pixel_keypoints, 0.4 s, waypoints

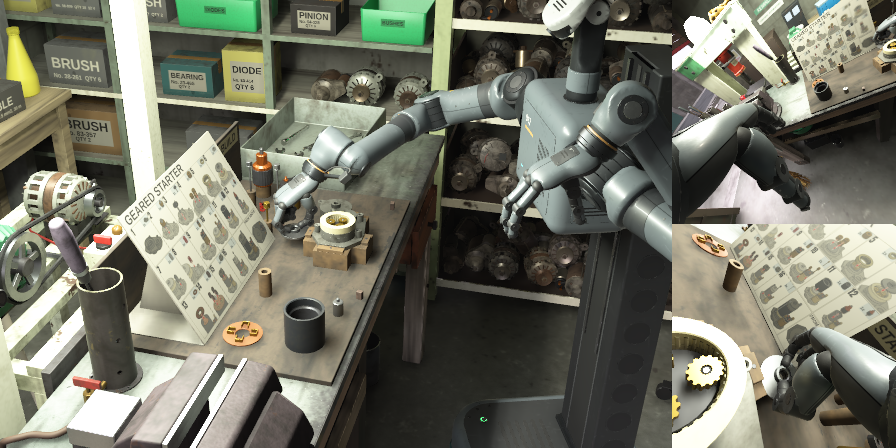R -100 14 2008, -1 87 49, -93 17 -33, 9, tips 17 28 107, 25 63 109, 6 44 69, -13 40 61. L 333 -8 1368, 1 87 49, 100 -5 7, 96, tips 17 13 122, 29 -106 123, 6 -107 125, -18 -107 121. Base. Camera 1848, -1 -87 -49

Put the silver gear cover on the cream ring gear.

R468393472473464472465466473t502511496i499489494m500500495r500501496 L715389500
